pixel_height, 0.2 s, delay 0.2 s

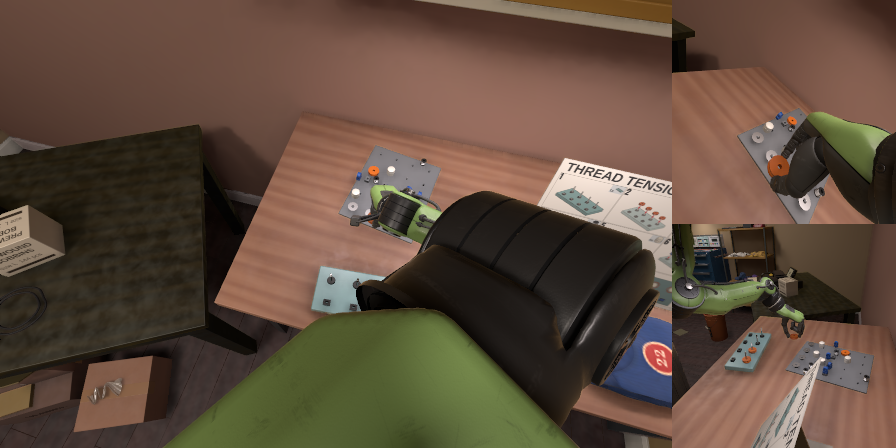R 100 692 392, -3 100 0, 1 0 100, 17, tips 15 24 124, 15 68 126, 7 45 63, -10 43 56. Base. Head -40 62. Camera 785, 0 88 47, 100 0 0

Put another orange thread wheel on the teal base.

R368237101500465500485t500506499i501493499m500499502r500499502 B500500500 E500500
